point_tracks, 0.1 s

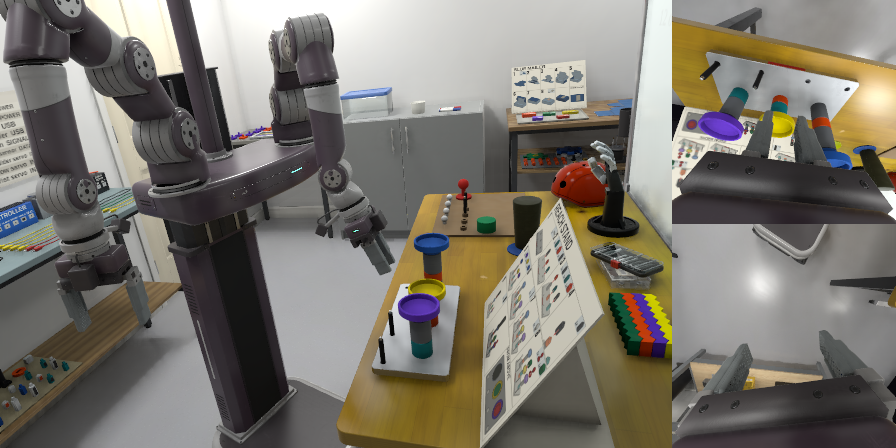R -375 158 775, 13 92 37, 99 -12 -4, 94. L 108 87 1004, 49 85 20, 31 -38 87, 32. Base. Camera 1364, -13 -92 -37
0: (89.1, 253.0, 0.731)
1: (79.3, 320.9, 0.777)
2: (145.2, 313.0, 0.773)
10: (358.1, 216.0, 0.980)
11: (386.9, 257.5, 1.026)
12: (381.9, 268.3, 0.981)
base: (0.000, 0.000, 0.000)

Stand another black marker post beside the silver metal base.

0: (89.4, 252.9, 0.731)
1: (79.4, 320.9, 0.777)
2: (145.4, 313.1, 0.772)
10: (363.4, 205.2, 1.024)
11: (390.8, 245.3, 1.071)
12: (386.3, 255.2, 1.027)
